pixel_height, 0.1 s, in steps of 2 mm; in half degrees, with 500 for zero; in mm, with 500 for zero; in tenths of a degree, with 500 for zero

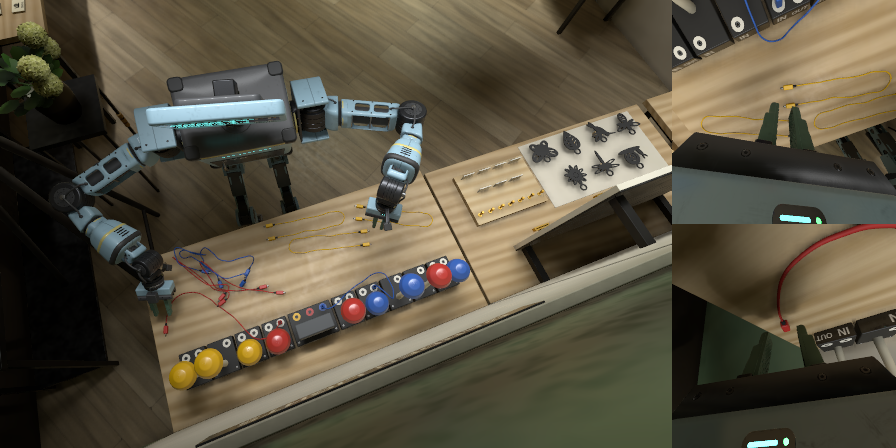R -549 1355 165, 4 76 -64, 100 0 6, 36. L 203 1204 448, -4 98 -18, -97 1 25, 16. Base. Camera 2208, 4 94 35, 100 -5 0

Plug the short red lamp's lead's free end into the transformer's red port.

R162312425500500500500 L377224502 B500500500
